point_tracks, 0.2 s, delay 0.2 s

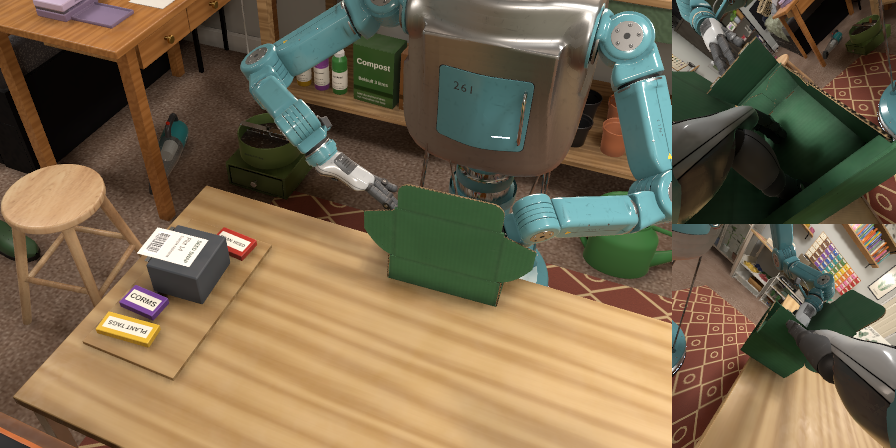R 50 -25 1373, 13 77 62, 84 24 -48, 29, tips 55 104 74, 26 141 100, 5 155 101. L 252 100 1341, 1 73 68, 94 23 -26, 76, tips 16 -1 124, 21 -92 125, 4 -91 125. Base. Camera 1728, -2 -73 -68
0: (352.7, 161.2, 1.298)
1: (349.4, 207.8, 1.385)
2: (370.3, 213.4, 1.361)
3: (0.055, 0.104, 0.074)
4: (0.026, 0.141, 0.100)
5: (0.005, 0.155, 0.101)
10: (471.1, 229.7, 1.260)
11: (487.7, 280.4, 1.329)
12: (439.5, 268.2, 1.354)
13: (0.016, -0.001, 0.124)
14: (0.021, -0.092, 0.125)
15: (0.004, -0.091, 0.125)
base: (0.000, 0.000, 0.000)

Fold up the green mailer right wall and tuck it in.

0: (362.5, 171.6, 1.268)
1: (350.0, 215.1, 1.359)
2: (372.2, 222.3, 1.343)
3: (0.056, 0.104, 0.074)
4: (0.026, 0.144, 0.096)
5: (0.004, 0.153, 0.103)
10: (471.4, 234.3, 1.268)
11: (487.4, 283.9, 1.338)
12: (440.5, 271.8, 1.363)
13: (0.015, -0.003, 0.124)
15: (0.005, -0.091, 0.125)
